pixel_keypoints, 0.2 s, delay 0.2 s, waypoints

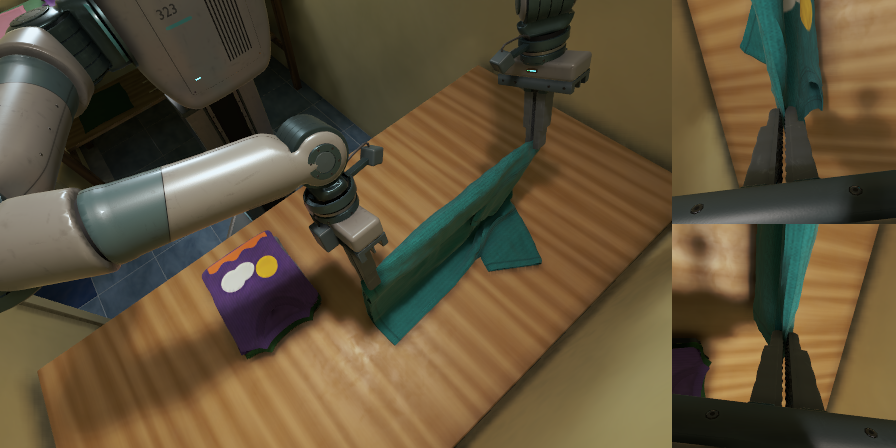R 57 91 548, 33 68 65, 53 43 -73, 4. L 394 -165 645, 34 68 65, -53 -44 72, 5. Base. Camera 1540, -11 -47 -87

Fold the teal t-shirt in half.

R495498616513559599519566609 L670299597665376585672379594 B500500500
